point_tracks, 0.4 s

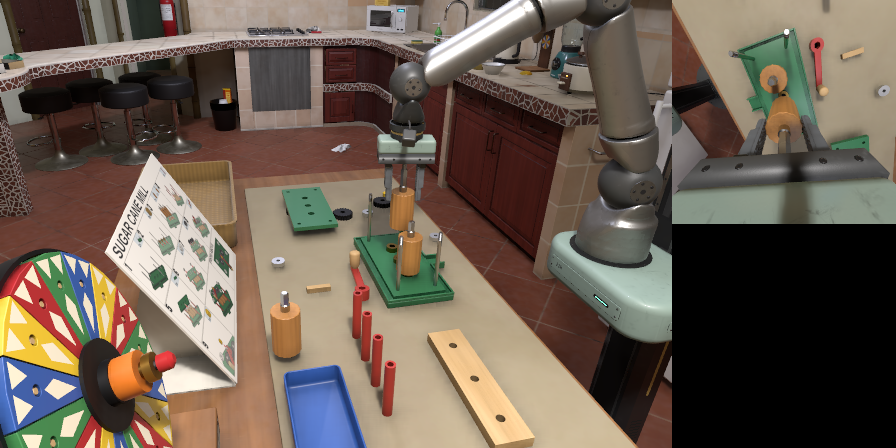R 139 -62 1021, 0 90 44, -100 0 0, 49. Base. Camera 592, 1 -90 -45
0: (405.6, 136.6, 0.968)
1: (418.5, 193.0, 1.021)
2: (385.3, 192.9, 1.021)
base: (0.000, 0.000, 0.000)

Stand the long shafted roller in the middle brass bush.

0: (404.4, 159.4, 0.988)
1: (414.7, 213.6, 1.041)
2: (386.9, 213.5, 1.041)
